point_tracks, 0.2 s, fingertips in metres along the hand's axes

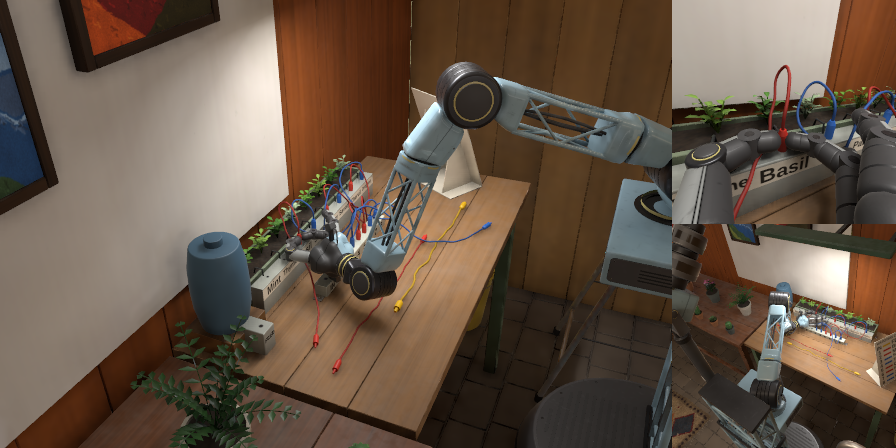R -95 35 1625, -65 -35 68, 76 -35 55, 4, tips 0 -16 157, 30 96 175, 0 12 160, -30 97 176. Base. Camera 1750, -3 -86 -51
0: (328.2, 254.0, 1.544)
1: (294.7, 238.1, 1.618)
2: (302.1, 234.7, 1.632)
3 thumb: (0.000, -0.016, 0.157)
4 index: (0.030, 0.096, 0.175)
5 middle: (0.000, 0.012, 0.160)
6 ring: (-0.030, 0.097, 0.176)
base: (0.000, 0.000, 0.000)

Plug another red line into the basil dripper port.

0: (328.3, 254.2, 1.543)
1: (293.5, 238.8, 1.615)
2: (303.3, 234.3, 1.633)
3 thumb: (0.000, -0.021, 0.157)
4 index: (0.030, 0.116, 0.164)
5 middle: (0.000, 0.018, 0.160)
6 ring: (-0.030, 0.120, 0.161)
